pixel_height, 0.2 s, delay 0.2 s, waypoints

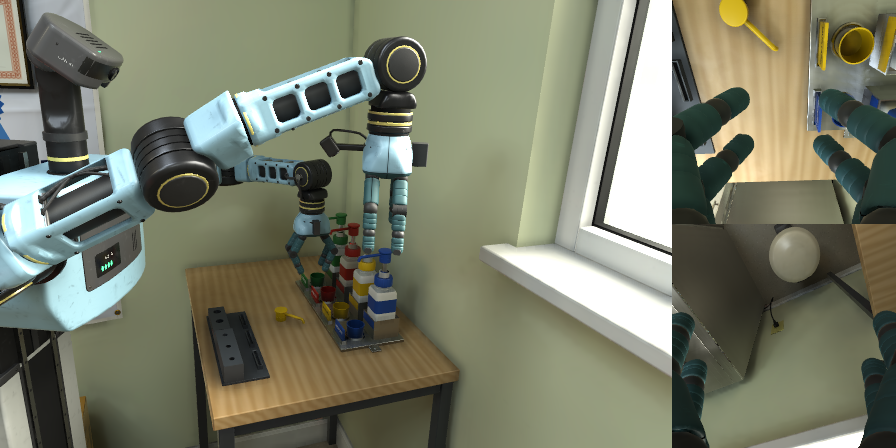R 73 221 670, 0 100 0, 7 0 100, 112, tips 19 -66 131, 19 66 131, -19 66 131, -19 -66 131. L -43 465 1116, 1 100 0, 95 -1 30, 44, tips 18 30 131, 19 -30 131, -19 -30 131, -19 30 131. Base. Camera 642, 1 31 95, 100 -4 0

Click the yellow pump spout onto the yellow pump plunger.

R381227422500500500500 L288298066499414501499t500500500i500500500m500500500r500501500 B500500500
